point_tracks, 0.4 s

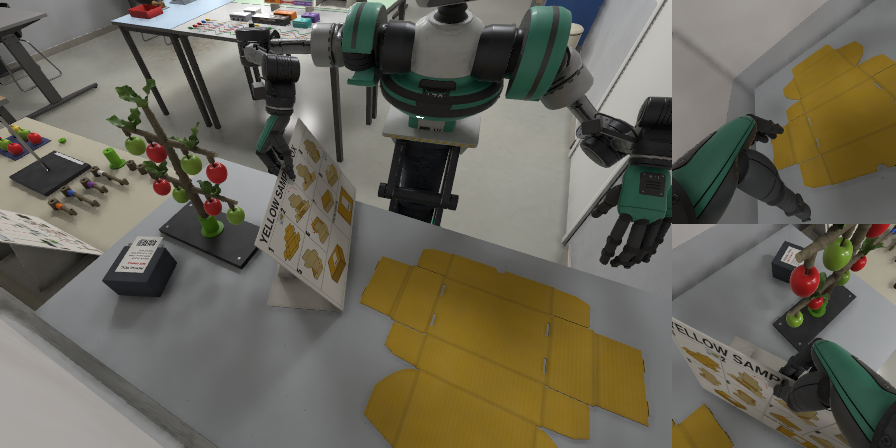R -109 -114 733, 49 82 31, -84 34 42, 0, tips 16 42 124, 20 54 126, 5 53 125, -12 51 122, -28 50 109. L 509 21 601, 6 66 75, 31 -73 61, 96, tips 15 12 123, 21 -106 124, 4 -106 125, -13 -107 122, -28 -104 102. Base. Camera 1497, -6 -66 -75
0: (259.1, 126.9, 0.696)
1: (291.4, 172.3, 0.729)
2: (284.7, 175.8, 0.737)
3: (0.016, 0.042, 0.124)
4: (0.020, 0.054, 0.126)
5: (0.005, 0.053, 0.125)
6: (-0.012, 0.051, 0.122)
7: (-0.028, 0.050, 0.109)
10: (644.8, 187.0, 0.511)
11: (596.4, 212.2, 0.637)
12: (608.8, 258.0, 0.566)
13: (0.015, 0.012, 0.123)
14: (0.021, -0.106, 0.124)
15: (0.004, -0.106, 0.125)
16: (-0.013, -0.107, 0.122)
17: (-0.028, -0.104, 0.102)
base: (0.000, 0.000, 0.000)

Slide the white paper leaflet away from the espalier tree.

0: (252.6, 145.9, 0.650)
1: (280.8, 197.8, 0.675)
2: (274.2, 199.9, 0.686)
3: (0.022, 0.083, 0.099)
4: (0.019, 0.029, 0.114)
5: (0.005, 0.042, 0.119)
6: (-0.011, 0.044, 0.118)
7: (-0.027, 0.050, 0.109)
10: (645.0, 187.2, 0.511)
11: (596.5, 212.4, 0.637)
12: (609.0, 258.2, 0.566)
